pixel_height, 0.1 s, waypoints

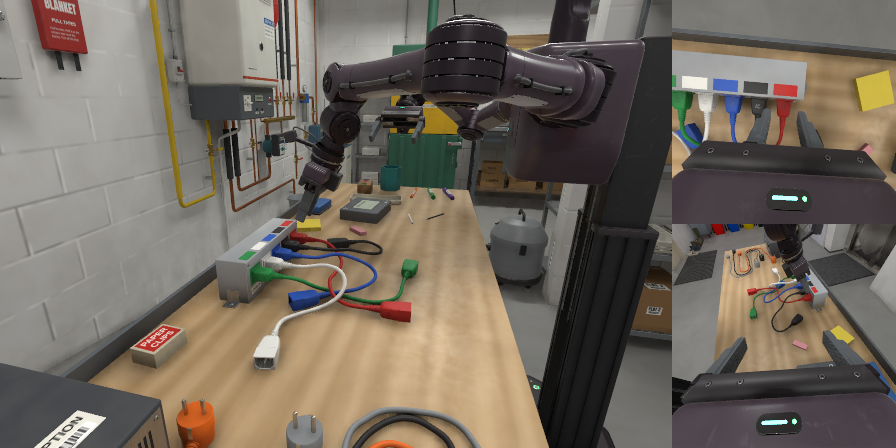R 156 101 1042, -38 52 -77, -90 0 44, 110. L -69 240 786, -37 92 10, 26 0 97, 37. Camera 348, 0 32 95, 100 0 0

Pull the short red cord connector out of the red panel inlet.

R392136247 L302223082502500501500
